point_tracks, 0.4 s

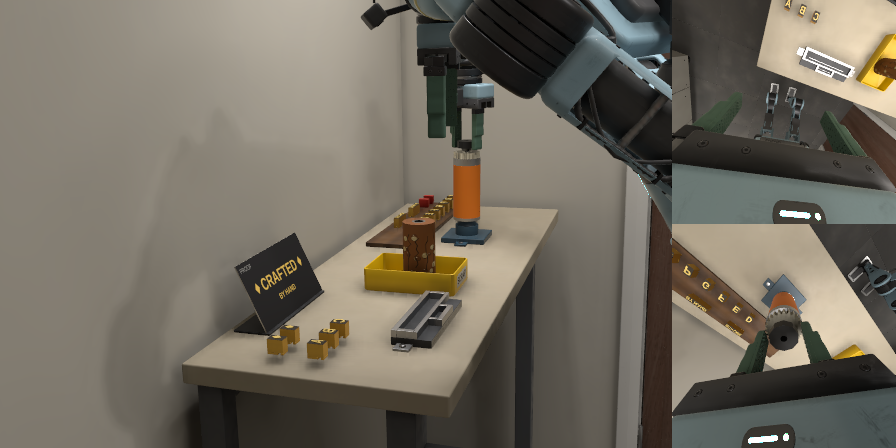R 269 -168 1733, 4 97 22, 59 16 -79, 47. L 135 -128 1055, 4 97 23, 25 -23 94, 110. Base. Camera 443, -4 -97 -23
0: (465.5, 82.8, 1.707)
1: (454.2, 140.4, 1.760)
2: (477.5, 143.0, 1.707)
10: (441.4, 23.0, 1.028)
11: (448.4, 115.6, 1.116)
12: (435.4, 127.5, 0.994)
base: (0.000, 0.000, 0.000)

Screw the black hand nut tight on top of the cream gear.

0: (465.4, 83.0, 1.707)
1: (449.2, 142.3, 1.737)
2: (482.2, 141.5, 1.730)
10: (441.3, 23.0, 1.028)
11: (448.3, 115.6, 1.117)
12: (435.3, 127.6, 0.994)
